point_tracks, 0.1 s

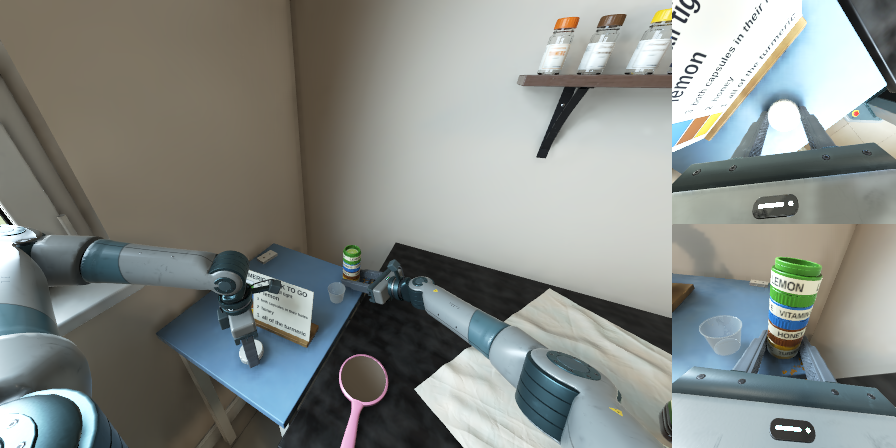R 53 184 868, -71 -1 70, 65 -38 65, 57. L -217 321 640, 0 86 51, 46 45 -77, 57. Base. Camera 617, 0 -86 -51
0: (379.4, 282.6, 0.784)
1: (343.4, 282.2, 0.843)
2: (357.0, 270.7, 0.893)
10: (241.1, 317.4, 0.579)
11: (253.2, 362.2, 0.610)
12: (247.2, 336.9, 0.669)
base: (0.000, 0.000, 0.000)

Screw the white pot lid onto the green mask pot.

0: (379.3, 282.6, 0.784)
1: (344.3, 281.4, 0.847)
2: (356.1, 271.5, 0.890)
10: (241.0, 316.9, 0.579)
11: (252.6, 360.2, 0.614)
12: (247.4, 338.2, 0.665)
